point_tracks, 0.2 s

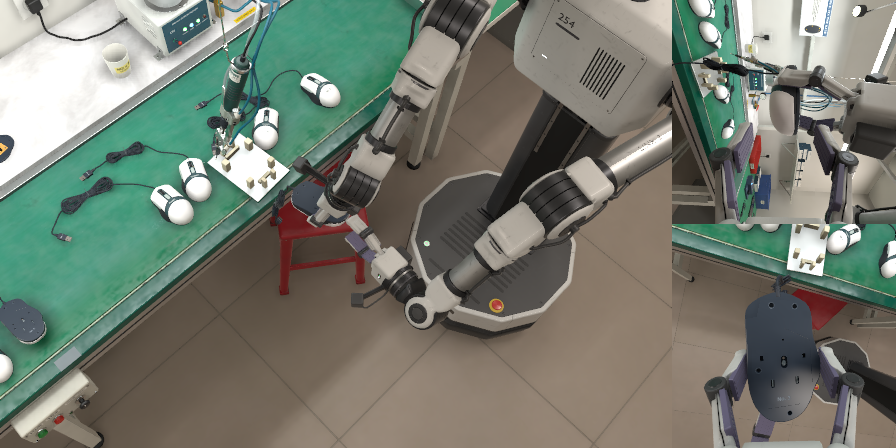R -24 -40 1382, -28 13 95, 50 -83 26, 72. L 34 12 1366, -64 -69 33, 2 -44 -90, 67. Camera 1532, 4 -44 -90
0: (339.8, 193.0, 1.267)
1: (311.7, 221.9, 1.370)
2: (334.5, 185.0, 1.394)
10: (391.7, 271.2, 1.326)
11: (352.9, 219.1, 1.327)
12: (351.2, 237.9, 1.405)

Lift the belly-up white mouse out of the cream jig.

0: (339.9, 192.3, 1.268)
1: (312.7, 219.6, 1.371)
2: (333.6, 185.8, 1.393)
10: (391.7, 271.1, 1.326)
11: (352.9, 219.0, 1.327)
12: (351.2, 237.8, 1.405)
